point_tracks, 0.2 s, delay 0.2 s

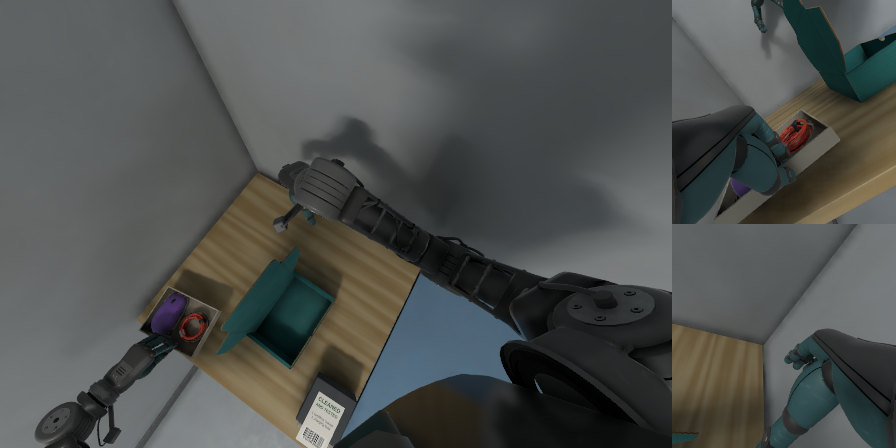R -84 -54 588, 0 36 93, -53 -79 31, 96, tips 15 -12 123, 21 106 124, 4 106 125, -13 107 122. L -464 343 723, 21 0 98, -47 88 10, 0, tips 16 -41 123, 21 -54 126, 5 -52 125, -12 -52 121. Base. Camera 855, 0 -36 -93
0: (289.2, 170.1, 0.477)
1: (310.8, 219.4, 0.571)
2: (285.9, 180.6, 0.606)
3: (0.015, -0.012, 0.123)
4: (0.021, 0.106, 0.124)
5: (0.004, 0.106, 0.125)
6: (-0.013, 0.107, 0.122)
10: (126.0, 369.6, 0.606)
11: (167.6, 348.8, 0.724)
12: (170.5, 342.9, 0.722)
13: (0.016, -0.041, 0.123)
14: (0.021, -0.054, 0.126)
15: (0.005, -0.052, 0.125)
16: (-0.012, -0.052, 0.121)
base: (0.000, 0.000, 0.000)

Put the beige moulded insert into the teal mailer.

0: (289.2, 170.2, 0.477)
1: (310.8, 219.4, 0.571)
2: (285.9, 180.6, 0.606)
10: (119.5, 379.6, 0.593)
11: (163.1, 356.5, 0.711)
12: (166.0, 350.6, 0.709)
13: (0.018, -0.069, 0.109)
14: (0.020, -0.033, 0.116)
15: (0.005, -0.044, 0.120)
16: (-0.012, -0.050, 0.120)
